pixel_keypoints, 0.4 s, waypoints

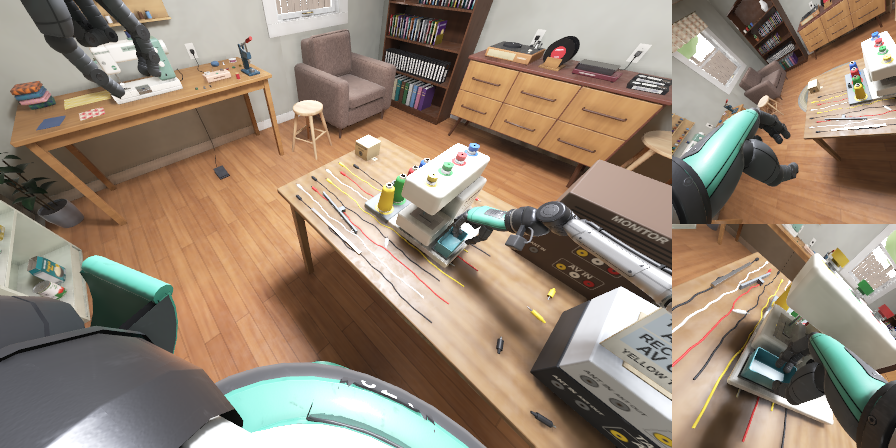R 378 38 663, -4 58 82, -59 -68 45, 19, tips 15 30 124, 24 64 126, 6 63 125, -10 41 66, -21 39 59. L -270 -196 294, 6 53 84, -34 81 -48, 40, tips 15 -19 125, 24 -74 126, 6 -74 125, -10 -40 66, -21 -40 59. Base. Head 20 48. Camera 645, -2 -64 -77

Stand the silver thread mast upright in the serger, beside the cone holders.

R659475461639523463625506470t500499500i500500500m500500500r500499500l500500500 L179097500275294496313259503t500500500i500499500m500500500r500500500l500500500 B500500500
